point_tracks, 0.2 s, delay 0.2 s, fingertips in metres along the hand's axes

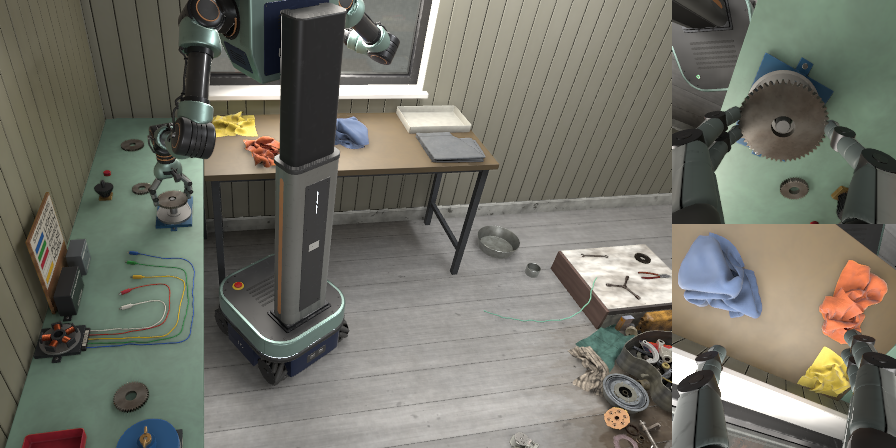R -123 -583 2122, -8 79 61, -74 37 -57, 126, tips 0 -75 146, 12 74 147, -12 74 147. L -551 -89 1738, -8 79 61, -81 31 -51, 89, tips 0 53 146, 12 -53 146, -12 -53 147. Base. Camera 1123, 8 -79 -61
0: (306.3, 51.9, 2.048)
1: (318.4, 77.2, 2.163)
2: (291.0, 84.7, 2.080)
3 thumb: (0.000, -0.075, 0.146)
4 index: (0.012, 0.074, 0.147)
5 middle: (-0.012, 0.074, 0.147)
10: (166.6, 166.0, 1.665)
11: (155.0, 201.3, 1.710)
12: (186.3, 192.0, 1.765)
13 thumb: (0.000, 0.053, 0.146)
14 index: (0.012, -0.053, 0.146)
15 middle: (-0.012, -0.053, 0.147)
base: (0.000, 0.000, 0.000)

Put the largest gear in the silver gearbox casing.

0: (306.4, 51.9, 2.048)
1: (318.5, 77.2, 2.163)
2: (291.0, 84.7, 2.080)
10: (167.8, 173.0, 1.682)
11: (158.4, 207.1, 1.731)
12: (185.1, 199.1, 1.779)
13 thumb: (0.000, 0.038, 0.145)
14 index: (0.012, -0.042, 0.147)
15 middle: (-0.012, -0.040, 0.147)
